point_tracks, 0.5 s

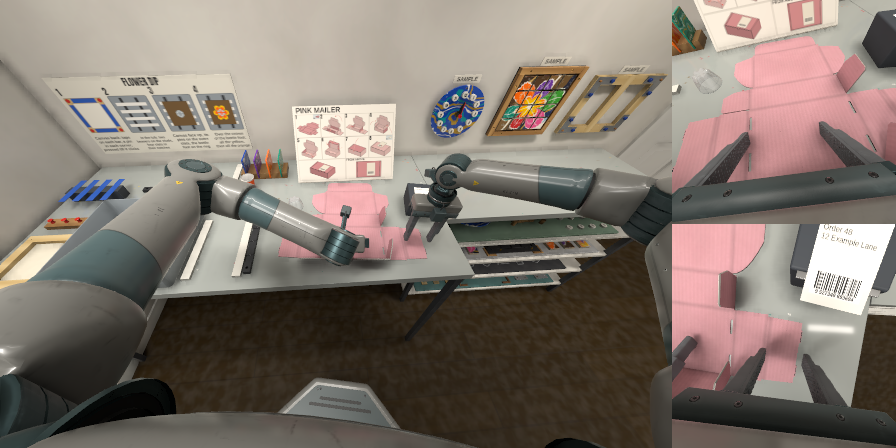R 272 42 742, -6 66 75, 100 6 3, 66. L 15 54 754, 3 1 100, 100 3 -3, 127. Base. Camera 1417, 0 -67 -74
0: (431.0, 210.3, 0.652)
1: (404.1, 235.0, 0.741)
2: (429.9, 236.6, 0.743)
10: (339.3, 241.3, 0.634)
11: (361.5, 239.6, 0.752)
12: (317.7, 238.2, 0.756)
base: (0.000, 0.000, 0.000)

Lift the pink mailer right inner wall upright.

0: (424.9, 215.2, 0.669)
1: (399.5, 238.8, 0.757)
2: (424.6, 240.2, 0.761)
10: (339.5, 242.9, 0.640)
11: (361.6, 241.8, 0.758)
12: (318.0, 240.2, 0.762)
